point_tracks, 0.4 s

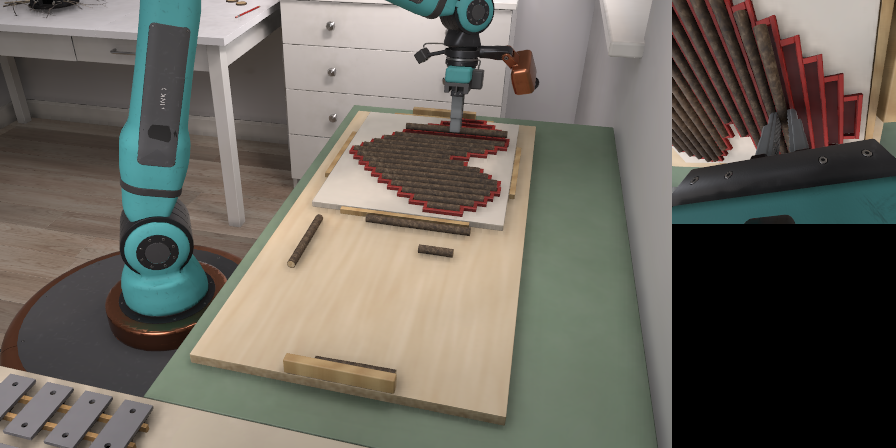R 245 -202 1356, -3 93 36, 28 -33 90, 12. Camera 603, -2 -85 -52
0: (460.4, 64.3, 1.314)
1: (453.9, 125.8, 1.342)
2: (455.8, 122.6, 1.371)

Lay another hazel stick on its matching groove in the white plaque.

0: (459.9, 68.7, 1.319)
1: (453.9, 129.2, 1.352)
2: (455.1, 127.2, 1.370)
